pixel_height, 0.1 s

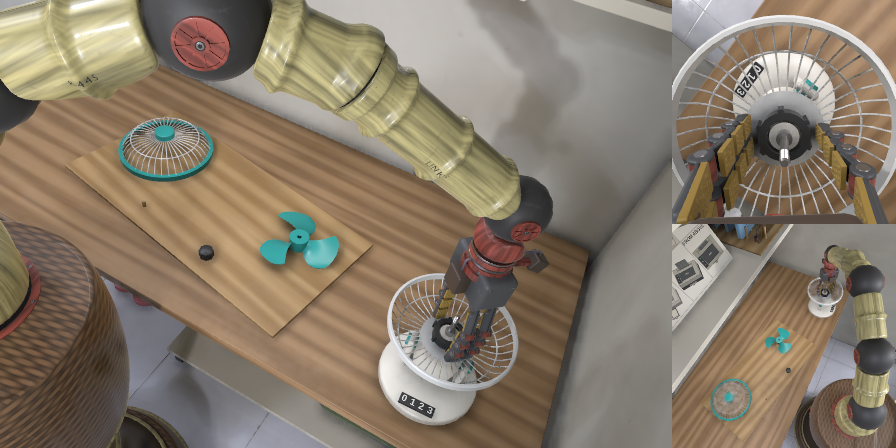R 272 702 456, -1 100 0, -26 0 97, 66. Camera 866, 9 72 69, 99 -12 0

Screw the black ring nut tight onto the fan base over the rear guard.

R450329164500488500500
